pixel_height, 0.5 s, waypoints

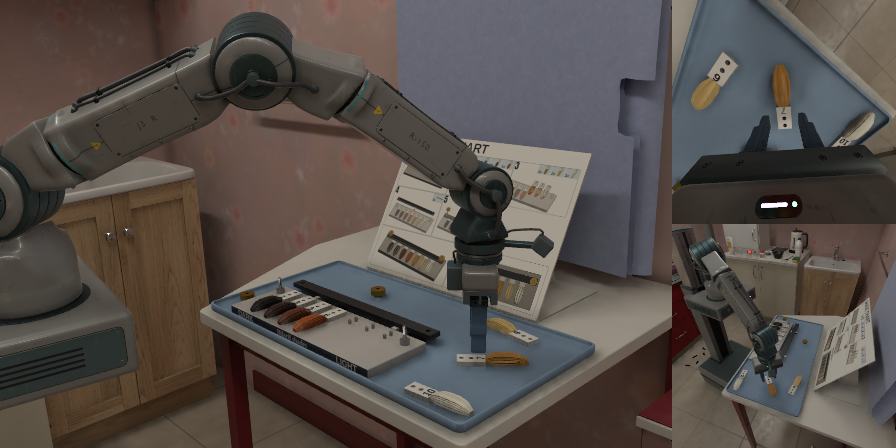R 184 459 974, -1 100 1, -15 1 -99, 40. Base. Camera 510, -1 27 96, 100 5 0

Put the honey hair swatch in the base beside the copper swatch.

R477354021500501500500 B500500500
